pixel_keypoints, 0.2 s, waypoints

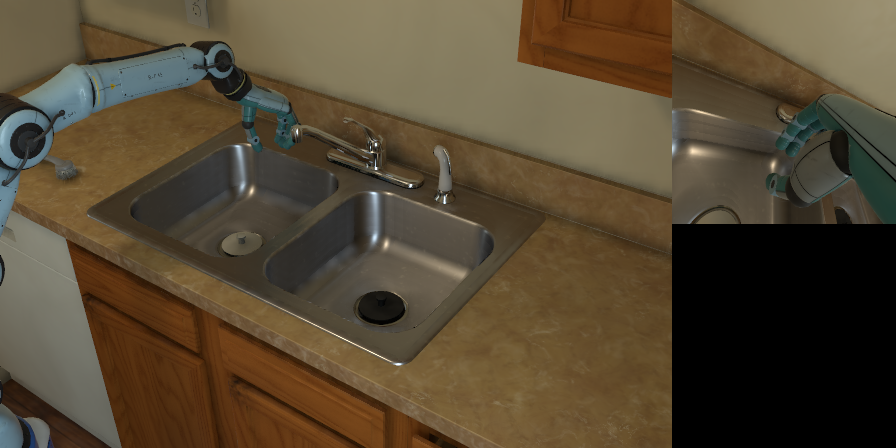R -149 -184 1864, 3 83 56, 85 -32 42, 35, tips 18 30 148, 25 82 149, 5 82 149, -15 83 145, -32 85 130. Camera 1907, -4 -82 -56

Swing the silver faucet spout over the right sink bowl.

R436289480429371480453360481t500500501l500500500
